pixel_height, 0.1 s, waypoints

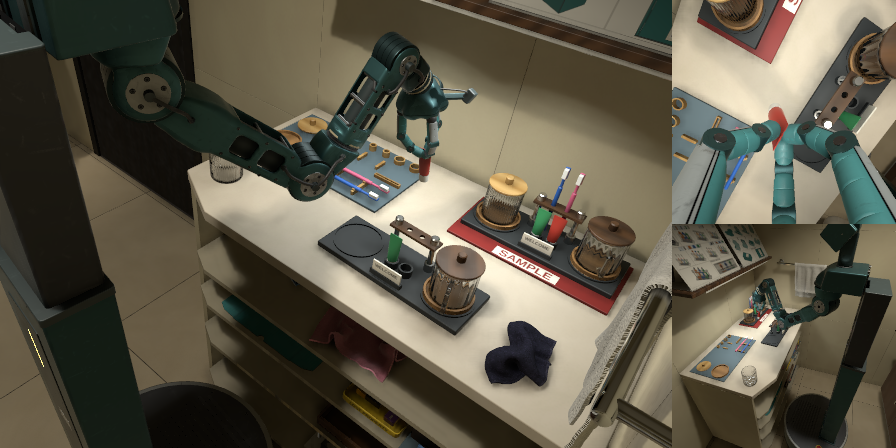R 230 596 982, 21 98 -2, -64 12 -76, 2, tips 0 -13 152, 6 3 150, -7 4 150. Base. Camera 821, 5 63 77, 100 -8 0

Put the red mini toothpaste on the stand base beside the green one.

R418192198502498500498t500512494i491495494m509495494 B500500500
